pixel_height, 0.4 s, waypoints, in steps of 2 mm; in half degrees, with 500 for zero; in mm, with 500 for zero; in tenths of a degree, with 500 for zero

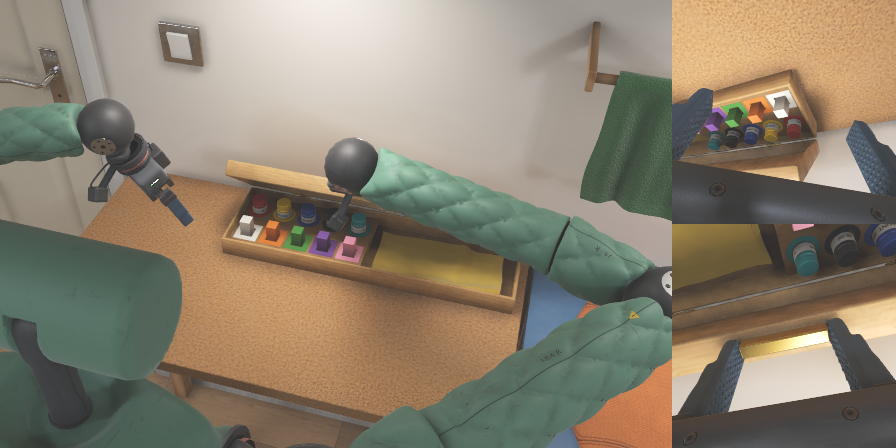R 63 894 1080, 18 77 61, -96 0 29, 70. L -299 878 1040, 30 93 23, -62 0 78, 110. Base. Camera 1882, 0 67 74, 100 0 0

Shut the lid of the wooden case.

R368198491502500499494 L167200502500500500501
